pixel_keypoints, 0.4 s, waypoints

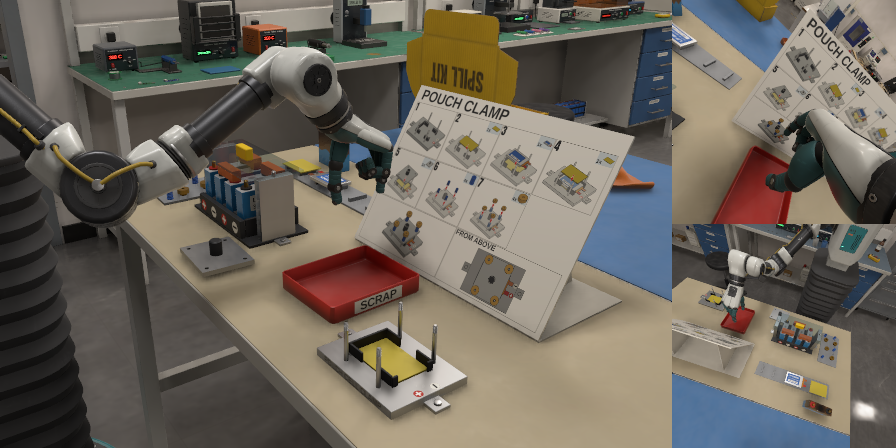R 37 -53 1066, 1 92 40, 83 -23 51, 46, tips 15 5 125, 15 88 126, 6 44 74, -10 40 66, -21 39 59. Base. Camera 514, -1 -92 -40

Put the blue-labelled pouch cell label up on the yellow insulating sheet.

R509302634493406629525396627t500500500i500500500m500500500r500500500l500500500 B500500500
